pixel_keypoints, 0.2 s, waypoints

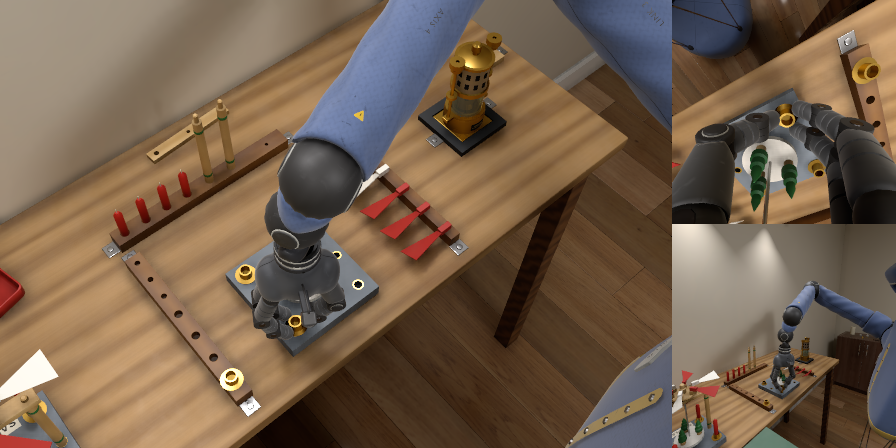R -55 137 1176, -4 55 83, -99 11 -12, 12, tips 0 -16 176, 15 19 179, -15 18 179. Base. Camera 1972, 0 -55 -84

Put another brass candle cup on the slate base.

R462579500467638501453640502t500504499i500496499m500494498 B500500500
